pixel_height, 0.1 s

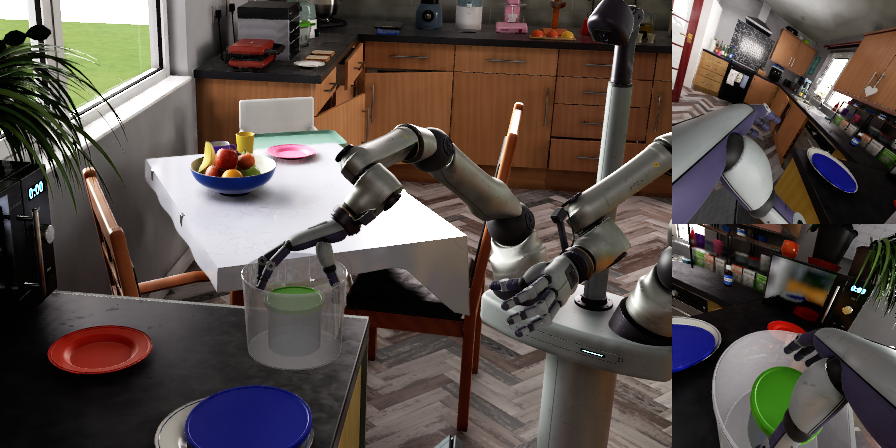R -60 725 1583, -16 92 -35, -99 -16 1, 106, tips 16 -20 131, 29 123 133, 5 124 133, -18 124 129. L 283 663 1429, -91 41 -5, 2 15 99, 106, tips 17 32 124, 31 -134 125, 5 -135 125, -20 -134 121. Camera 846, 1 35 94, 100 -1 0

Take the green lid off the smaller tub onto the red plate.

R297301104500500500500t500499500i500500500m500500500r500500500 L497299183t500500500i500500499m500500500r500500500
